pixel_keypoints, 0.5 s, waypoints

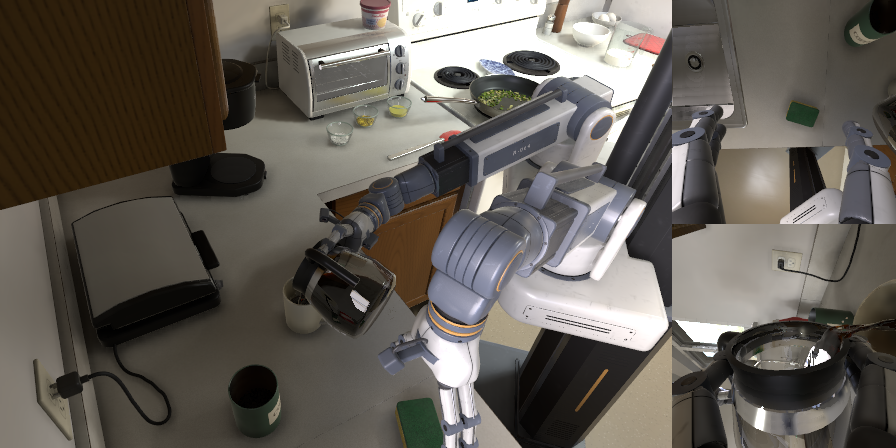R -29 80 863, -55 56 -62, -15 66 73, 94, tips 0 -51 146, 12 57 146, -12 63 146. L 110 217 599, -9 78 62, -38 -60 70, 126, tips 0 75 145, 12 -74 147, -12 -74 147. Camera 825, 2 -74 -68

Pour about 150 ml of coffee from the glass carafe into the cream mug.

R517507500485537506480589493t500530496i500471500m500470502 L609666501560689501620840499
